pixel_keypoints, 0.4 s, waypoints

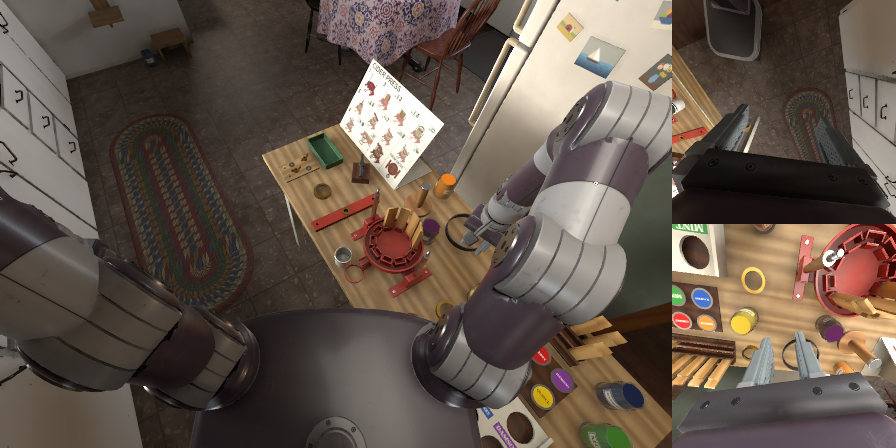R 357 52 787, -1 50 87, -74 -59 33, 32. L -438 122 609, 0 50 86, -100 0 0, 94. Base. Camera 959, 0 -50 -87

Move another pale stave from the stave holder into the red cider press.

R708542463685585462674557473 L240553499256588499312588500 B500500500
